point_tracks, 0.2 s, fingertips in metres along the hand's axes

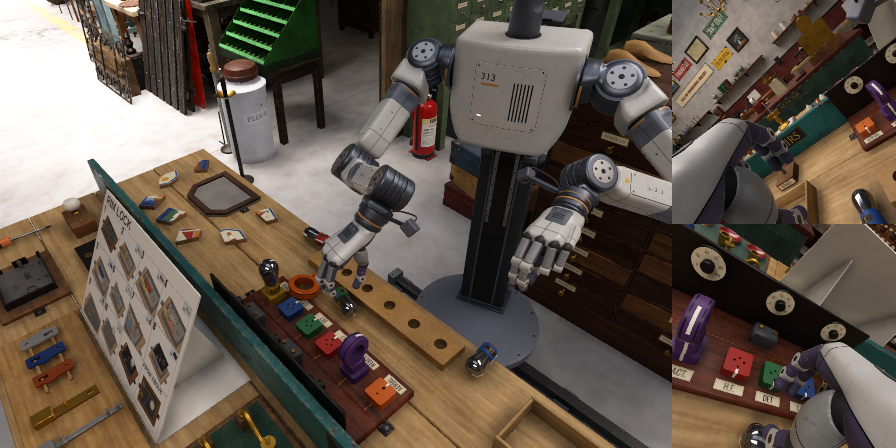R 18 128 964, 1 84 54, -90 24 -36, 37, tips 15 22 124, 23 74 125, 6 74 125, -10 40 66, -21 39 59. L 329 96 826, -24 94 22, 63 -2 77, 45, tips 15 -17 124, 24 -77 126, 7 -77 125, -10 -40 66, -22 -39 59. Base. Camera 794, -6 -79 -61
0: (344.2, 237.2, 0.899)
1: (356.4, 282.0, 0.974)
2: (331.4, 290.0, 0.954)
3 thumb: (0.015, 0.022, 0.124)
4 index: (0.023, 0.074, 0.125)
5 middle: (0.006, 0.074, 0.125)
6 ring: (-0.010, 0.040, 0.066)
7 little: (-0.021, 0.039, 0.059)
10: (547.9, 212.9, 0.800)
11: (530.2, 276.4, 0.851)
12: (518.0, 280.5, 0.801)
13 thumb: (0.015, -0.017, 0.124)
14 index: (0.024, -0.077, 0.126)
15 middle: (0.007, -0.077, 0.125)
16 ring: (-0.010, -0.040, 0.066)
17 little: (-0.022, -0.039, 0.059)
base: (0.000, 0.000, 0.000)

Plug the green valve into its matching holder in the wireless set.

0: (339.9, 240.4, 0.922)
1: (356.7, 282.1, 0.999)
2: (329.2, 291.1, 0.981)
3 thumb: (0.015, 0.018, 0.125)
4 index: (0.024, 0.076, 0.126)
5 middle: (0.006, 0.076, 0.126)
10: (547.8, 213.0, 0.800)
11: (530.2, 276.6, 0.851)
12: (518.1, 280.7, 0.801)
15 middle: (0.006, -0.077, 0.125)
